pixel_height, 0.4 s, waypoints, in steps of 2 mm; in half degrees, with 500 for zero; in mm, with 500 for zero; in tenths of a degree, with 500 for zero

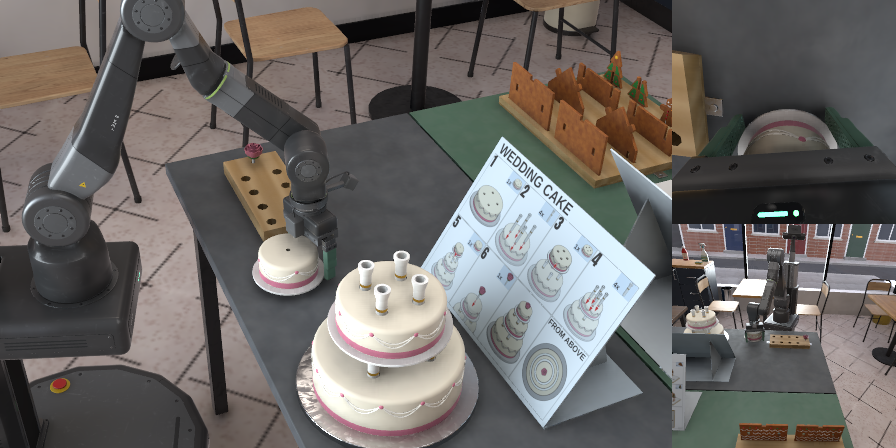R -40 1111 1392, 3 100 2, 59 0 -80, 101. Base. Camera 1913, 0 60 80, 100 0 0

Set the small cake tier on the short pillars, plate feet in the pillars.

R291264401500495501499
